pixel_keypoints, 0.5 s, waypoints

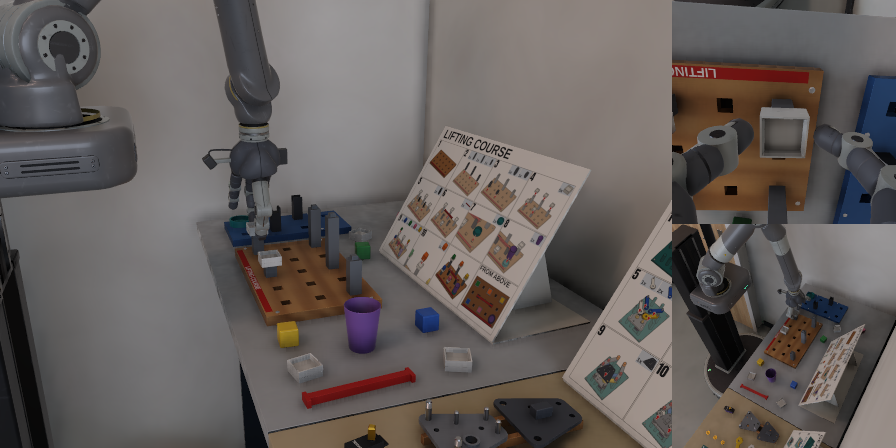R -162 -3 1245, -1 94 35, -32 -34 89, 49, tips 0 -37 175, 30 116 164, 0 35 178, -30 114 165. Base. Camera 1282, -1 -95 -32

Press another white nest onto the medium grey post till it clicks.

R439371507444464504443447511t500499500i500508493m500500500r500510492 B500500500
